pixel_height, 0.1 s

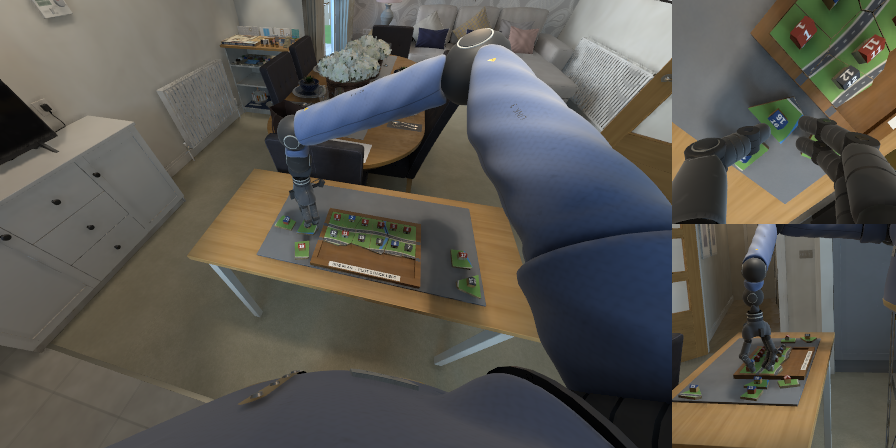R -117 674 589, 0 100 -2, 47 -2 -88, 34, tips 0 -29 177, 15 28 178, -15 27 178. Base. Camera 762, 0 77 63, 100 0 0

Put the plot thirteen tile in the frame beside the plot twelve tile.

R293213086502475500499t500500499i500501500m500500500 B500500500
